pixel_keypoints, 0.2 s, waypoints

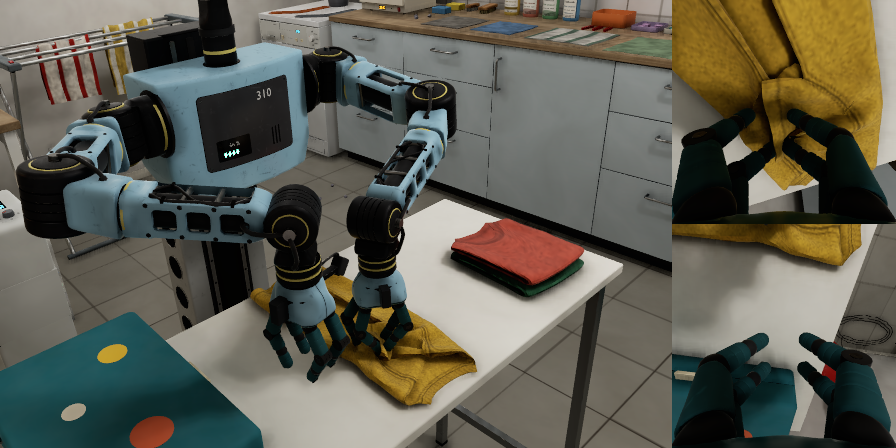R -39 187 867, 6 88 47, 78 25 -58, 30, tips 19 -23 131, 19 23 131, -19 23 131, -19 -23 131. L 76 193 1037, 8 91 42, 98 -15 15, 32, tips 19 11 131, 19 -38 131, -19 -9 129, -19 5 126. Base. Camera 688, -6 -88 -47

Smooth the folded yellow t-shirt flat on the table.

R464592500457688501486710498t500500500i500500500m500500500r500500500 L541577499560666500527675499t499500501i500498500m500516492r500488493 B500500500
